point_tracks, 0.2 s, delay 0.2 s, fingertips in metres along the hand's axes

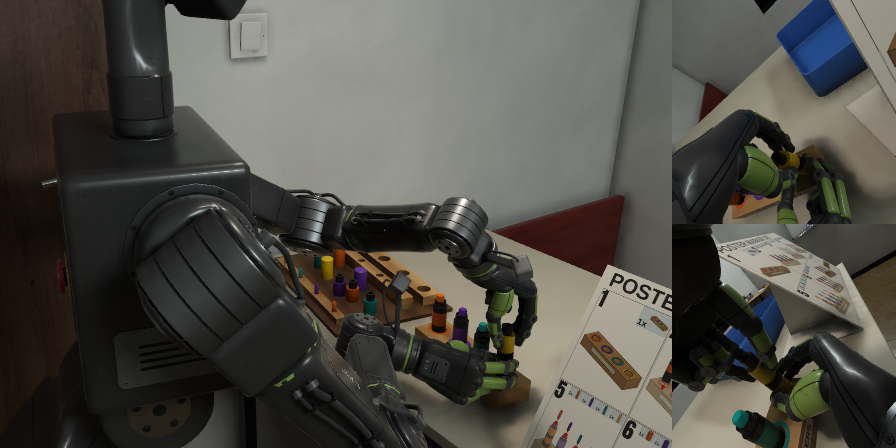R 253 213 1087, 84 10 54, 48 32 -82, 17, tips 14 30 124, 23 62 125, 6 62 125, -10 43 56, -22 42 51. L 257 171 1073, -1 93 36, -83 19 -52, 18, tips 15 -30 124, 24 -61 125, 6 -64 125, -10 -40 63, -21 -39 57. Base. Camera 1405, 2 -93 -36
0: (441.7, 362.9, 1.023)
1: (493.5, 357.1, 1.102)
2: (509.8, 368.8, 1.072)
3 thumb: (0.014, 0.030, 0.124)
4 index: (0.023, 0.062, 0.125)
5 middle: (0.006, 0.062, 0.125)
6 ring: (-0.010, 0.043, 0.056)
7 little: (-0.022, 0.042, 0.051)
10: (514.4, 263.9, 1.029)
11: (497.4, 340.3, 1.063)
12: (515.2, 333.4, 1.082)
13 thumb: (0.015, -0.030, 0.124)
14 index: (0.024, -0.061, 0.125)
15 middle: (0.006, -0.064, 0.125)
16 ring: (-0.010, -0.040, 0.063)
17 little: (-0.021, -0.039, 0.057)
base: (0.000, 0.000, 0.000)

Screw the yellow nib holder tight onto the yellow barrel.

0: (442.0, 363.0, 1.022)
1: (497.0, 359.5, 1.096)
2: (506.8, 366.6, 1.077)
3 thumb: (0.018, 0.060, 0.112)
4 index: (0.021, 0.045, 0.120)
5 middle: (0.005, 0.047, 0.118)
7 little: (-0.021, 0.041, 0.051)
10: (514.6, 264.7, 1.030)
11: (498.0, 337.2, 1.074)
12: (513.4, 338.0, 1.073)
13 thumb: (0.015, -0.043, 0.120)
14 index: (0.023, -0.056, 0.123)
15 middle: (0.006, -0.057, 0.122)
16 ring: (-0.010, -0.040, 0.059)
17 little: (-0.021, -0.040, 0.054)
